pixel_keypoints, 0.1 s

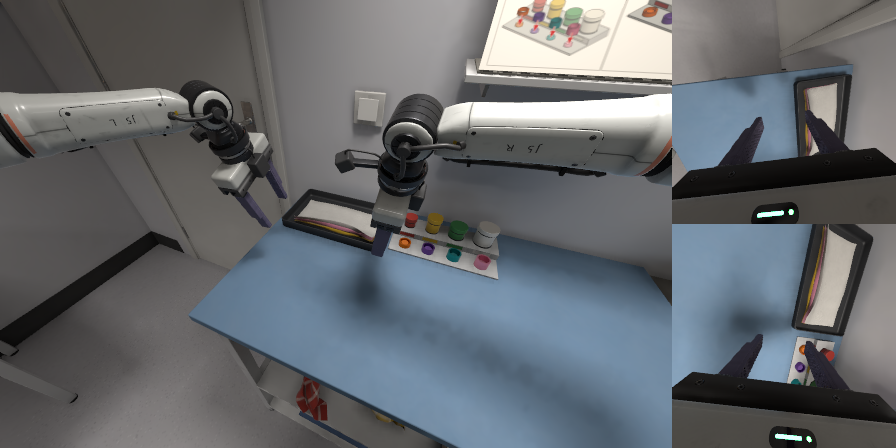R 100 19 511, 2 52 86, 32 -82 48, 78. L -151 -39 581, 19 56 81, 32 -81 48, 78. Base. Head 8 40. Camera 478, 0 -77 -64

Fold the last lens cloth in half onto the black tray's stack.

R569466409550559405559494432 L400421422437457441415510417 B500500500
